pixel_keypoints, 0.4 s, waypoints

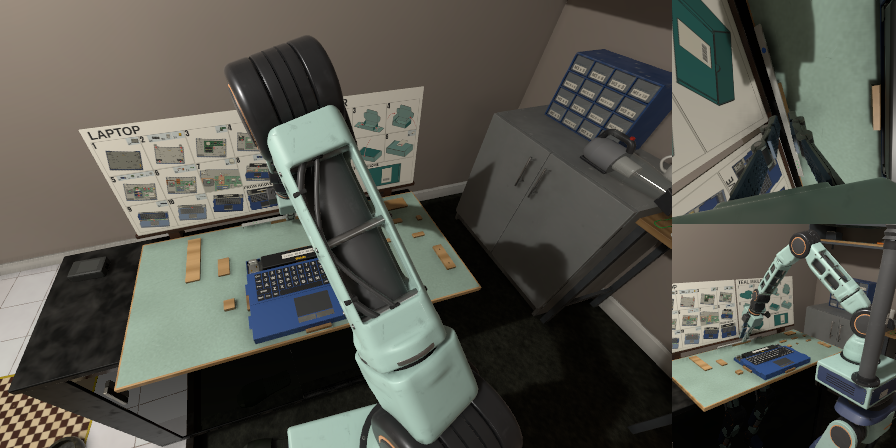R -140 -36 900, -12 29 95, 25 94 -26, 18. Base. Camera 686, 0 -69 -72

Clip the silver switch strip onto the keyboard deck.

R452464525451475523454497521
